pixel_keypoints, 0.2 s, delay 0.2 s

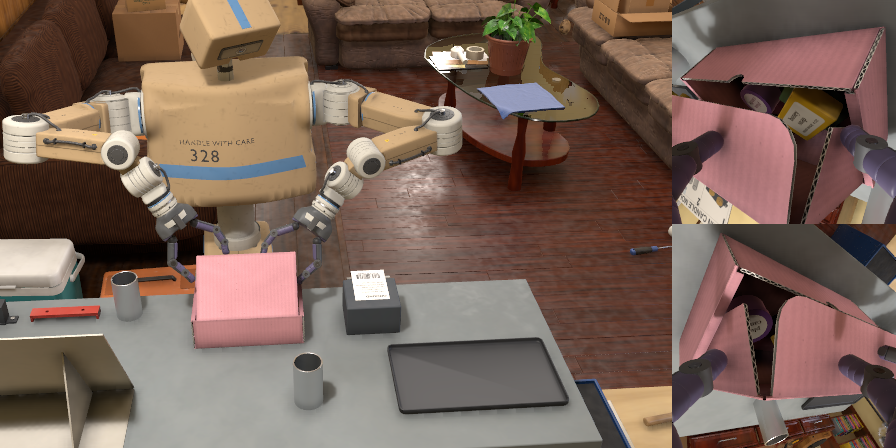R -283 85 1781, 54 78 32, 74 -62 27, 79, tips 0 -49 146, 0 47 146. L -118 94 1818, -58 81 1, 81 58 3, 83, tips 0 49 146, 0 -52 146. Base. Camera 1142, 0 -85 -52

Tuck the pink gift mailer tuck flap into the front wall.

R329513481352595487387545468t500499500i500502500 L478497500462579500430545500t500501500i500506501
